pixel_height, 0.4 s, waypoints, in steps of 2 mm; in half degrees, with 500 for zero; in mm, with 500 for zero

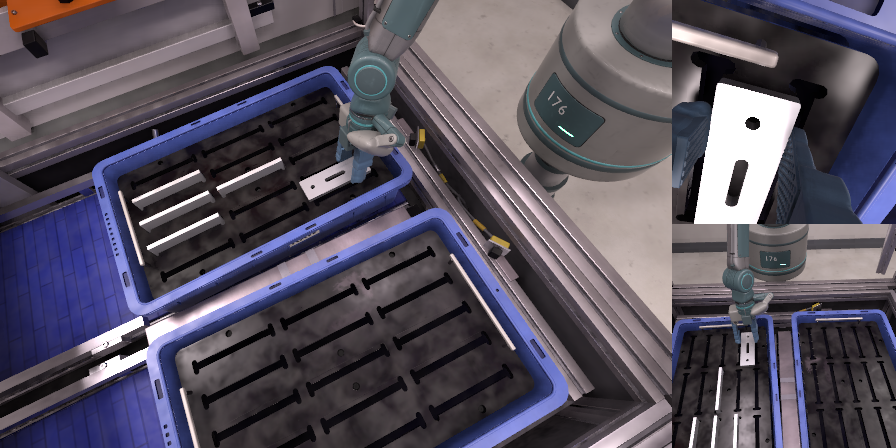R 18 632 397, -10 98 -17, 48 -10 -87, 50. Camera 1460, -4 91 41, 100 4 0

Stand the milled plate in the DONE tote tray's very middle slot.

R356161439500501500490
